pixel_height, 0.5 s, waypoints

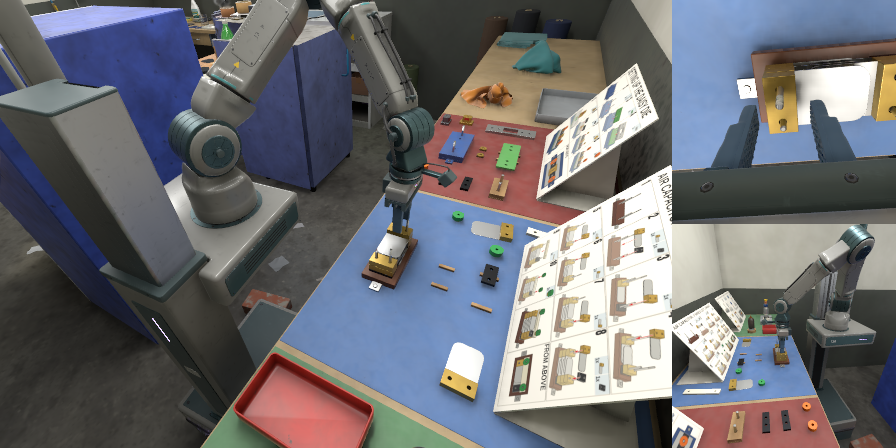R 125 502 579, 0 100 -1, -48 -1 -88, 42. Base. Camera 588, -4 66 75, 100 5 0

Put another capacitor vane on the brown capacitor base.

R417244108500501500503 B500500500
